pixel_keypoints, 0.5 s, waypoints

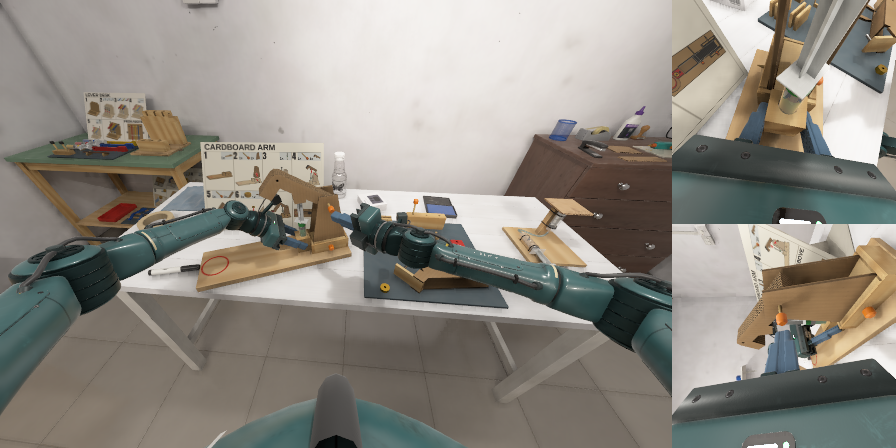R 3 -17 560, -74 -31 60, 24 71 67, 0. L -107 50 693, 75 35 57, 30 59 -75, 44. Base. Head 0 38. Camera 515, 0 -79 -62

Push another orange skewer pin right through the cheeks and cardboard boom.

R535505531 L429504499467531506463514495 B500500500
